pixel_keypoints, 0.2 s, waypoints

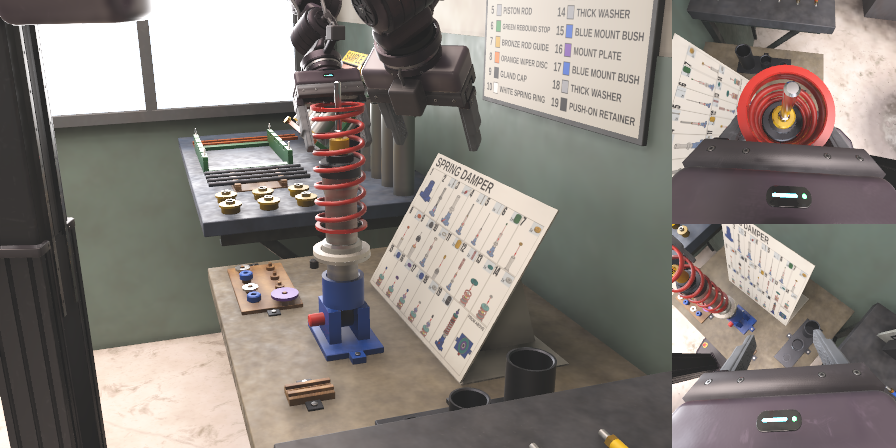R 119 -106 833, 31 59 74, 87 13 -47, 83. L 4 -134 1116, 19 92 -34, -96 11 -25, 84. Base. Camera 575, -3 -95 -31

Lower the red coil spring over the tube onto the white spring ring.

R575252500 L487284501473382503528375501
